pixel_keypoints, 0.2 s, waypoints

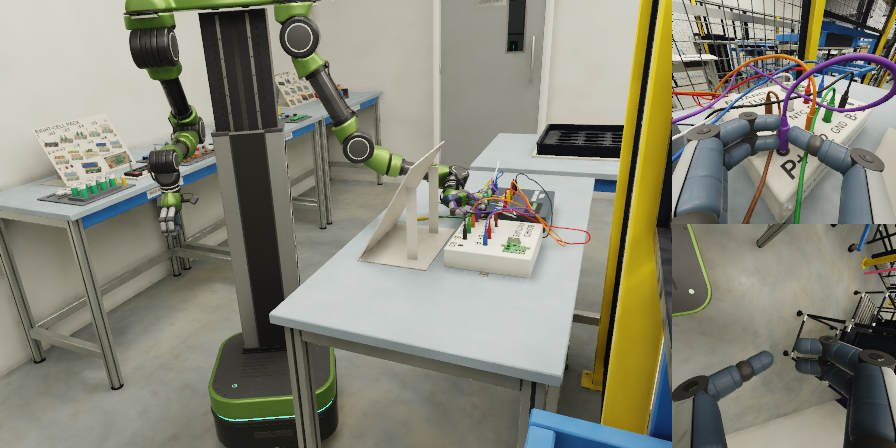R -505 42 1640, 8 98 -21, -1 -21 -98, 20, tips 0 -19 129, 12 18 130, -12 18 131. L 415 -30 1557, 38 44 -81, -92 24 -30, 5, tips 0 11 129, 12 -11 131, -12 -11 131. Base. Camera 1505, -7 -93 -36

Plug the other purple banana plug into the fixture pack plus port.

R336463500339521503334517497t500500500i500501500m500500500 L617459500637484501642482499t500487491i500511494m500511494 B500500500
